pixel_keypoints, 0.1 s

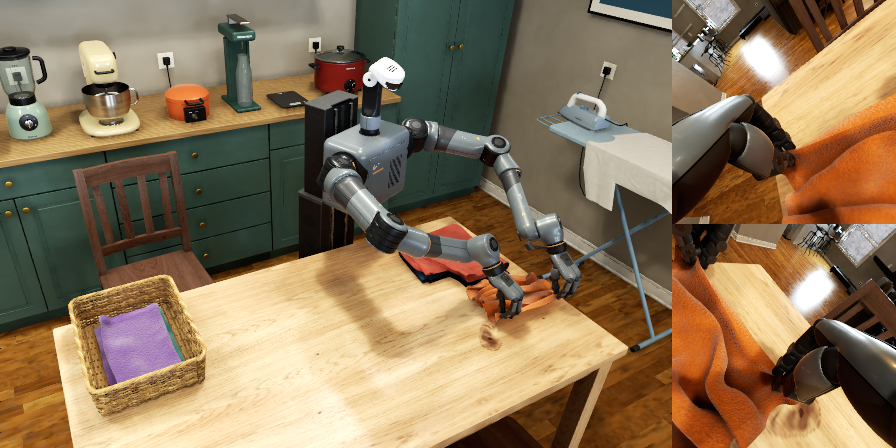R 521 265 1706, -3 86 51, 75 36 -55, 1, tips 17 36 124, 24 53 125, 6 55 126, -13 47 121. L 715 223 1789, -2 85 52, -55 -45 71, 0, tips 16 -39 123, 24 -53 125, 6 -52 125, -13 -47 121. Base. Camera 1915, 3 -85 -53

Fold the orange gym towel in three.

R679573488669619487673622490t505535482i498479490m500488494r500500500 L732549489721593489726598489t505468484i498520490m500512494r500500500 B500500500
